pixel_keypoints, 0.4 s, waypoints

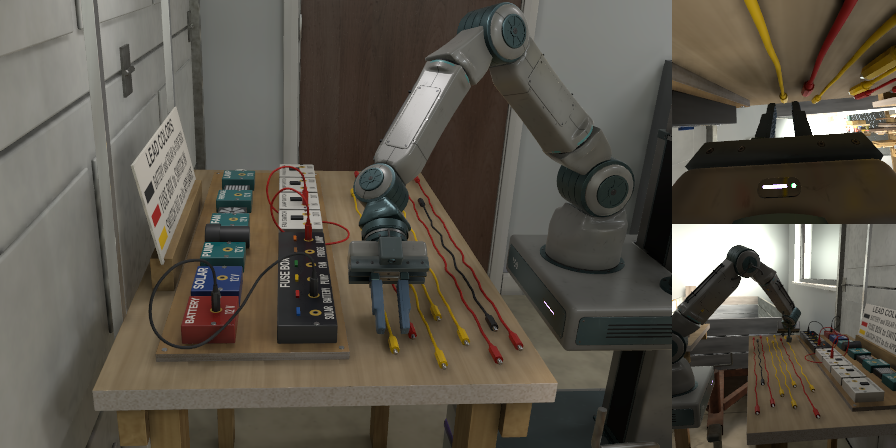R 77 136 920, 3 83 -56, 100 1 7, 22. Base. Camera 1266, 3 -93 -36

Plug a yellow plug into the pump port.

R549553498540666498570666498 B500500500
